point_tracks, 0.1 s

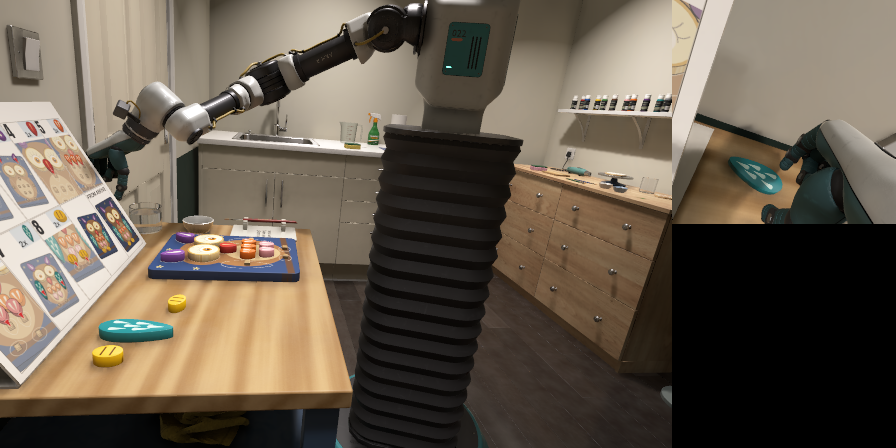R -491 -67 847, -11 98 15, -99 -12 6, 25, tips 15 19 124, 15 74 126, 6 43 75, -10 40 66, -21 39 59. Base. Camera 305, 9 -95 -28
0: (105.5, 134.2, 0.829)
1: (114.3, 192.7, 0.845)
2: (94.2, 190.3, 0.848)
3: (0.015, 0.019, 0.124)
4: (0.015, 0.074, 0.126)
5: (0.006, 0.043, 0.075)
6: (-0.010, 0.040, 0.066)
7: (-0.021, 0.039, 0.059)
base: (0.000, 0.000, 0.000)

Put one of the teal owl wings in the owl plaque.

0: (95.5, 143.1, 0.840)
1: (104.0, 200.6, 0.856)
2: (84.7, 198.2, 0.860)
5: (0.006, 0.044, 0.074)
